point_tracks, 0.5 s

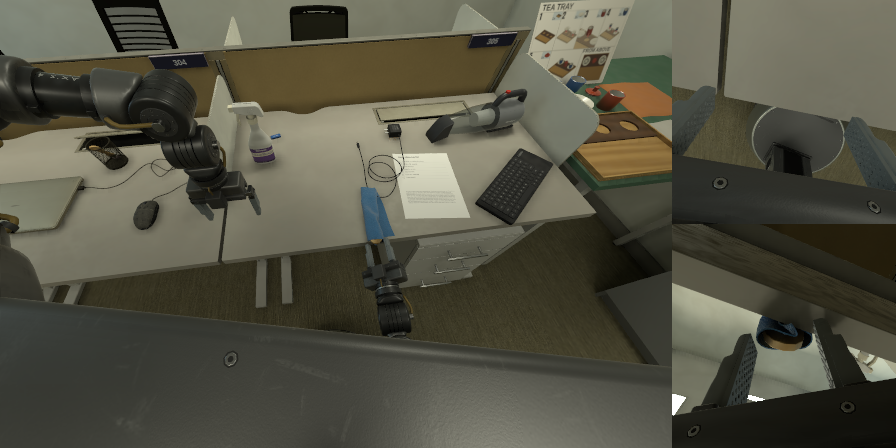R 123 63 709, -10 -83 55, -83 37 42, 49. L -261 -30 611, 0 52 85, 99 -12 7, 110. Base. Camera 646, 0 -52 -85
0: (385.2, 283.6, 0.643)
1: (387.3, 240.4, 0.694)
2: (366.3, 248.2, 0.723)
10: (212.5, 179.4, 0.508)
11: (258.7, 208.5, 0.615)
12: (207.0, 214.2, 0.606)
base: (0.000, 0.000, 0.000)

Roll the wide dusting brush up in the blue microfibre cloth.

0: (385.5, 282.4, 0.643)
1: (377.4, 240.9, 0.697)
2: (375.8, 245.7, 0.721)
10: (212.3, 179.5, 0.508)
11: (258.7, 208.5, 0.615)
12: (206.8, 214.3, 0.606)
